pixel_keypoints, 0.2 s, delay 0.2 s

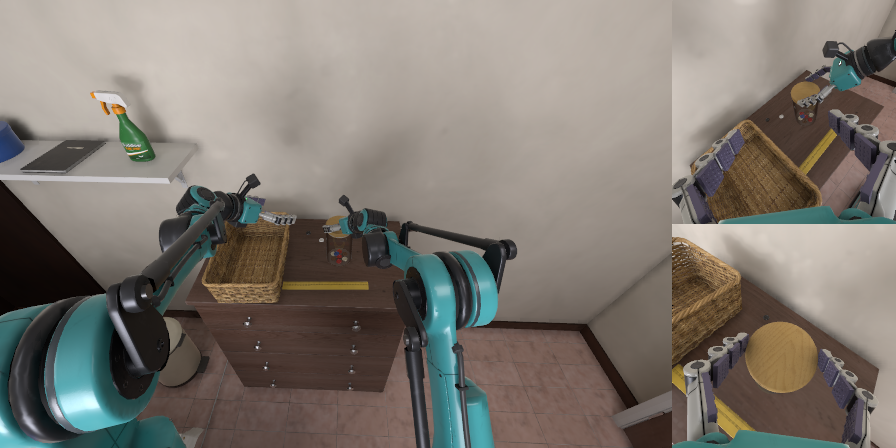R 13 0 1017, -33 2 94, 90 -30 32, 98. L -166 -40 827, 49 0 87, 79 42 -45, 116. Camera 872, 0 -74 -68

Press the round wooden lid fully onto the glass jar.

R516497500486507497519490503 L411475500
